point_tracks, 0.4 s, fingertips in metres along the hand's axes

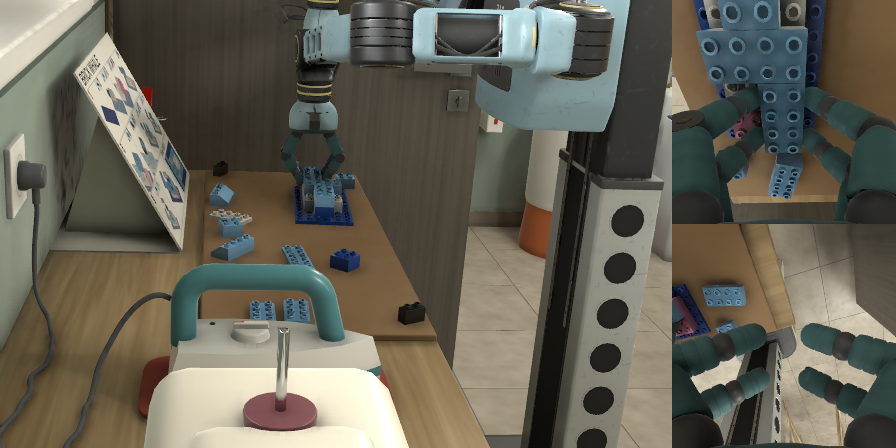R -33 -279 1855, -6 95 32, 16 -30 94, 20, tips 19 -18 109, 19 18 109, -19 18 109, -19 -18 109. L -43 -87 1696, -4 95 32, -100 -2 -5, 26, tips 19 20 130, 19 -23 130, -19 -22 131, -19 21 130. Base. Camera 506, 6 -95 -31
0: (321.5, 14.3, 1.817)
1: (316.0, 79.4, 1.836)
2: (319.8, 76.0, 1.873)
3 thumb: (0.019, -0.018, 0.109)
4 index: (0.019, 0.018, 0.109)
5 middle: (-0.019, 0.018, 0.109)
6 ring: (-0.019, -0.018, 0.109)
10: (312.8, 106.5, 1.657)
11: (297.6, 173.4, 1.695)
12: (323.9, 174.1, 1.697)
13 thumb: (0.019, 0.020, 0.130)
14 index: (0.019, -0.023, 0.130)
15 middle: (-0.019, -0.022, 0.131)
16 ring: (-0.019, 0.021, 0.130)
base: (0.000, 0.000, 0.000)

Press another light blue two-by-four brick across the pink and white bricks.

0: (321.9, 14.9, 1.816)
1: (316.4, 80.0, 1.835)
2: (320.2, 76.6, 1.873)
3 thumb: (0.019, -0.018, 0.110)
5 middle: (-0.019, 0.019, 0.109)
10: (315.9, 89.3, 1.647)
11: (293.9, 156.7, 1.682)
12: (330.8, 158.3, 1.686)
13 thumb: (0.019, 0.031, 0.131)
14 index: (0.019, -0.032, 0.131)
15 middle: (-0.019, -0.030, 0.131)
16 ring: (-0.019, 0.031, 0.131)
